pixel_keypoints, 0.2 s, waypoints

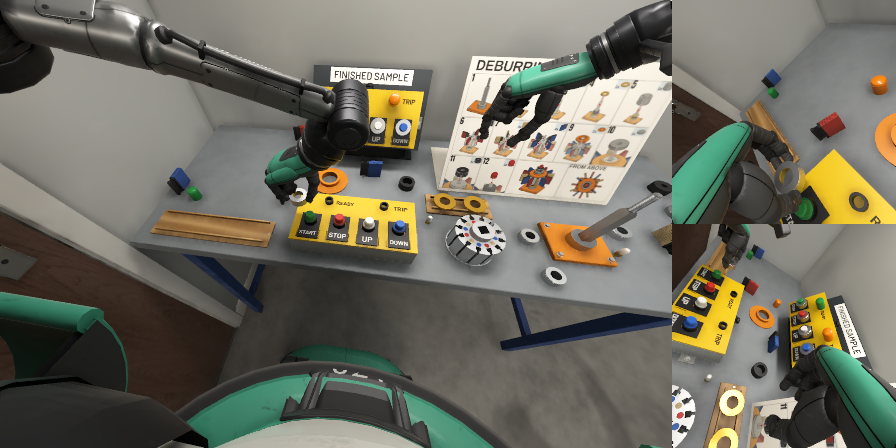R 311 -167 425, 1 57 82, -87 -40 28, 19, tips 15 23 124, 15 71 126, 6 43 74, -10 40 66, -21 40 59. L -77 -61 460, 1 56 83, 95 26 -19, 31, tips 15 -24 124, 24 -70 125, 6 -70 125, -10 -43 56, -22 -42 51. Base. Head 9 49. Camera 462, -2 -57 -82

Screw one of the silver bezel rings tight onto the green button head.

R710259499675373497649362501t500500500i500500500m500500500r500500499l500500500 L463398492479472496463466489t501486497i499508498m500506498r500500500l500500500 B500500500 E500500
